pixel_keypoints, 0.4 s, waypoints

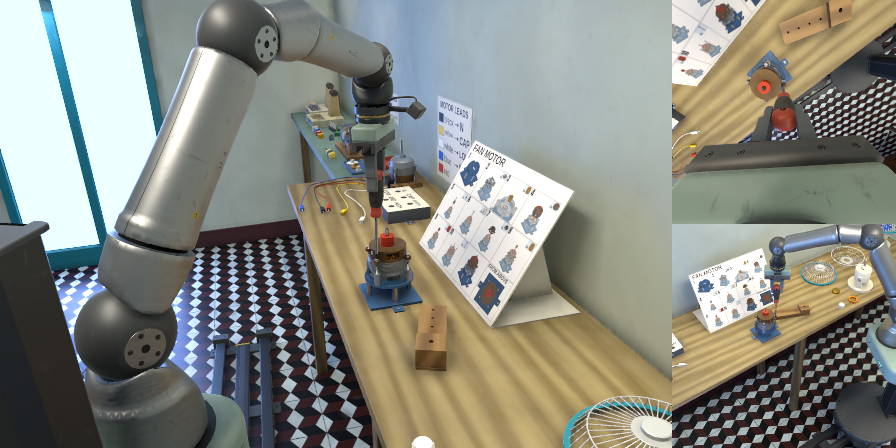R 78 -81 1070, 6 92 38, -41 37 -83, 29. Base. Camera 610, -7 -92 -38

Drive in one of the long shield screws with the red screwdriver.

R535347500544433495532442505 B500500500
